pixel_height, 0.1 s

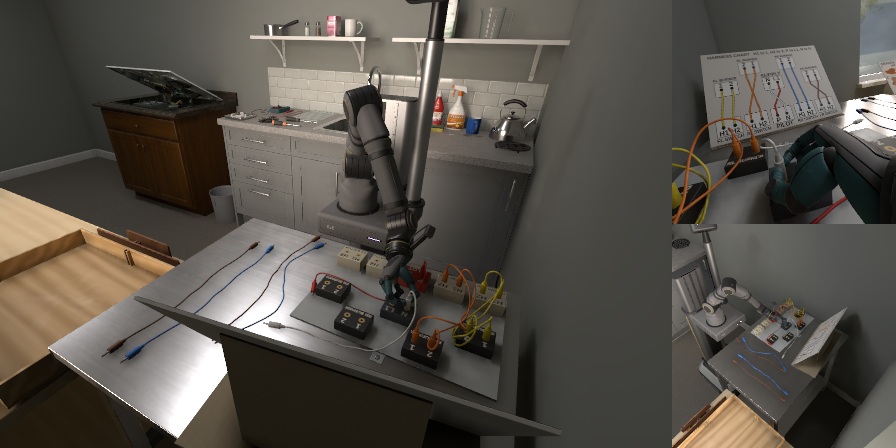R 156 480 518, 39 55 -73, -84 -10 -53, 2, tips 17 29 91, 15 48 91, 6 38 53. Base. Camera 621, 1 49 87, 100 -1 0

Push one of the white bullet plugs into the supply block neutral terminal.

R407308133499499503498t499519488i504482488m500500500 B500500500
